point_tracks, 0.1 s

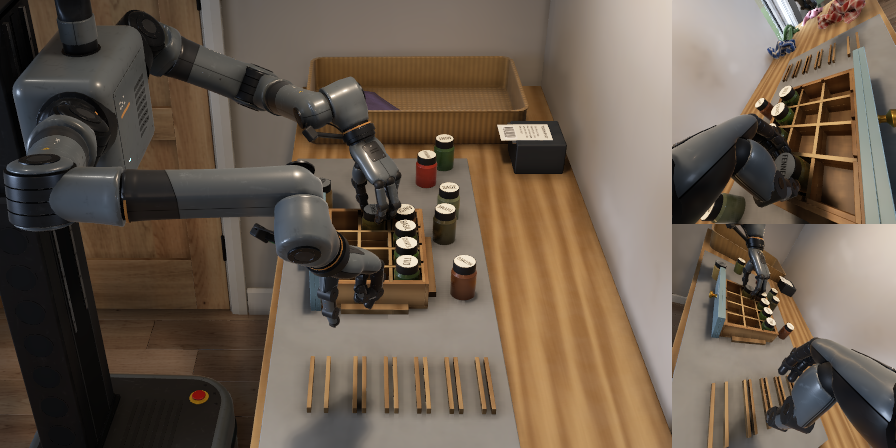R 20 123 1367, 2 84 54, 67 -41 61, 49, tips 17 14 124, 27 79 125, 6 79 125, -13 40 67. L 73 -27 1770, 2 83 55, -63 -41 65, 34, tips 17 -20 124, 26 -71 125, 6 -71 125, -14 -43 56. Camera 1034, -2 -84 -55
0: (346.7, 238.8, 1.302)
1: (332.5, 316.4, 1.346)
2: (363.1, 294.9, 1.388)
3: (0.017, 0.014, 0.124)
4: (0.027, 0.079, 0.125)
5: (0.006, 0.079, 0.125)
6: (-0.013, 0.040, 0.067)
10: (372.6, 154.8, 1.704)
11: (363.6, 203.5, 1.788)
12: (382.1, 214.8, 1.752)
13: (0.017, -0.020, 0.124)
14: (0.026, -0.071, 0.125)
15: (0.006, -0.071, 0.125)
16: (-0.014, -0.043, 0.056)

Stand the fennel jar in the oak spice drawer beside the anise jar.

0: (346.6, 238.7, 1.302)
1: (332.5, 316.3, 1.346)
2: (363.1, 294.8, 1.388)
3: (0.016, 0.014, 0.124)
4: (0.027, 0.080, 0.125)
6: (-0.013, 0.040, 0.066)
10: (372.6, 153.5, 1.702)
11: (363.3, 202.1, 1.787)
12: (382.5, 213.8, 1.750)
13: (0.017, -0.019, 0.124)
14: (0.026, -0.073, 0.125)
15: (0.006, -0.072, 0.125)
